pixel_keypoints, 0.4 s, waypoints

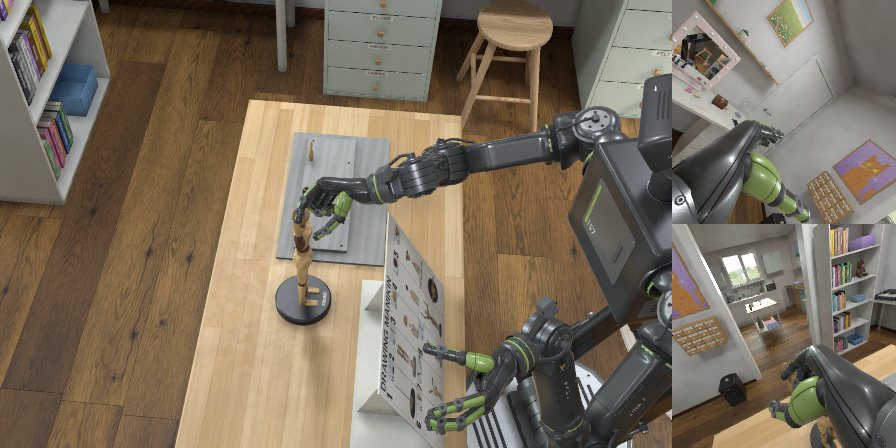R -50 3 1514, -60 79 15, -72 -61 34, 20, tips 15 22 124, 15 71 126, 6 43 74, -10 40 66, -21 40 59. L 147 239 1229, -100 -5 -2, 2 -73 68, 96, tips 15 12 123, 21 -106 124, 4 -106 125, -13 -107 122, -28 -104 102. Base. Camera 1599, 3 -61 -79

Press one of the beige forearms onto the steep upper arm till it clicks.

R512419496482506495465484497t500500500i500503500m500500500r500500500l499500499 L673738500593685500597783500 B500500500
